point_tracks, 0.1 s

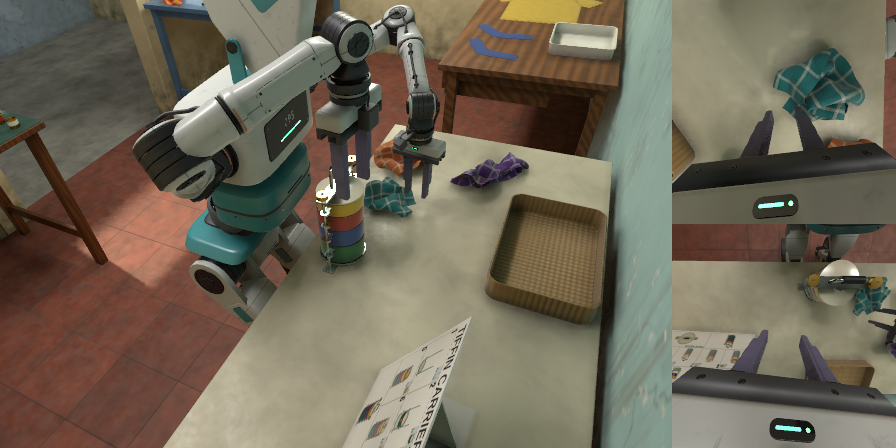R 31 -76 846, 6 75 66, 55 -58 60, 59. L 224 -94 1300, 7 74 67, -83 -33 45, 40. Base. Camera 855, -6 -75 -66
0: (349.6, 122.1, 0.767)
1: (340.6, 192.7, 0.823)
2: (363.4, 169.8, 0.870)
10: (417.6, 153.1, 1.220)
11: (405.8, 186.3, 1.313)
12: (425.3, 192.6, 1.287)
base: (0.000, 0.000, 0.000)

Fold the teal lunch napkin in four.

10: (417.1, 158.0, 1.231)
11: (405.4, 190.6, 1.325)
12: (424.8, 196.9, 1.298)
